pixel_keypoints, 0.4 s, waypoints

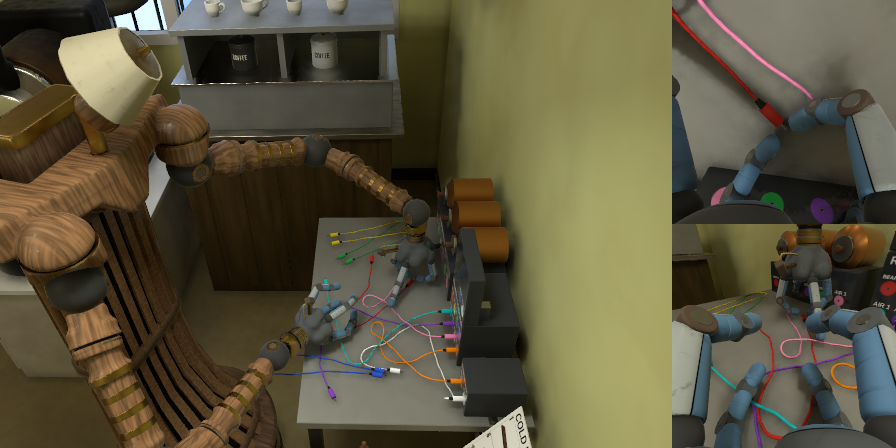R 24 234 1659, 68 -44 58, 52 85 4, 75, tips 0 -48 179, 47 0 178, 0 47 179, -47 0 179. L 258 181 1824, 6 76 65, -82 -33 47, 22, tips 0 21 163, 146 0 157, 0 -21 162, -158 -8 145. Base. Camera 1328, -5 -77 -64

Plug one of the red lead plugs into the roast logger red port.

R479646500499592500516636501t500500500i501500501m499501500r500500500 L577542503570578504583587501t500500500i500500500m500500500r511507512 B500500500
